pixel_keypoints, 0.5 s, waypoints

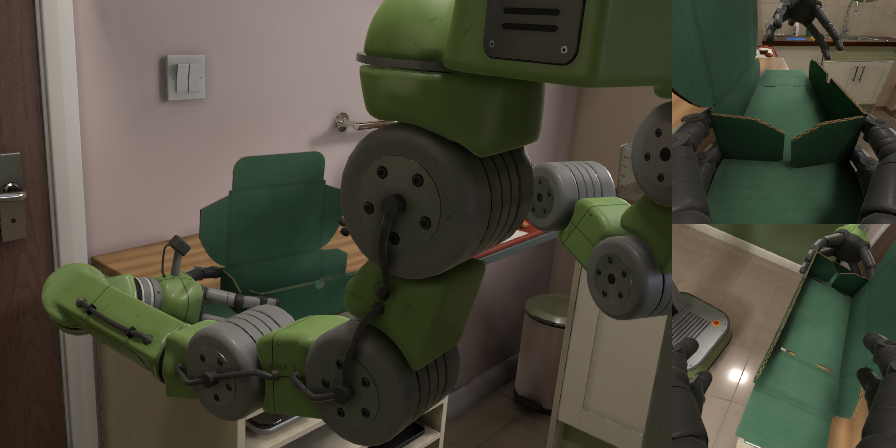R 81 40 1153, -56 76 -34, -82 -45 36, 126, tips 19 -84 140, 18 79 142, -18 80 142, -18 -81 141. L -141 112 1058, 75 6 65, 62 26 -74, 121, tips 18 72 145, 18 -66 147, -18 -67 146, -18 73 144. Base. Camera 1327, 5 -96 -29

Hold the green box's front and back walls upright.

R587473500573562474509509507t500499500i500506498m500506498r500495498 L337609500429631506387589495t500479504i500539502m500538502r500464505 B500500500
